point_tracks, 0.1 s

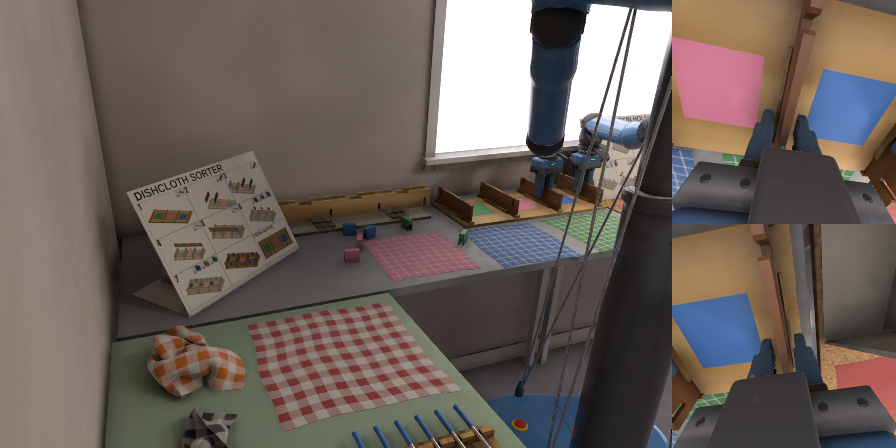R 866 -129 1845, 0 93 38, 94 -13 32, 25. L 708 -107 1794, 1 93 37, 94 -13 31, 27. Base. Camera 629, 0 -93 -38
0: (586.8, 153.1, 1.800)
1: (575.7, 187.1, 1.838)
2: (585.8, 185.7, 1.852)
10: (546.8, 157.6, 1.750)
11: (547.4, 191.0, 1.801)
12: (536.1, 192.5, 1.787)
base: (0.000, 0.000, 0.000)

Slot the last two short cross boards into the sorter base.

0: (586.8, 153.1, 1.800)
1: (575.5, 187.2, 1.838)
2: (585.9, 185.7, 1.853)
10: (546.8, 157.6, 1.750)
11: (547.3, 191.0, 1.801)
12: (536.1, 192.5, 1.787)
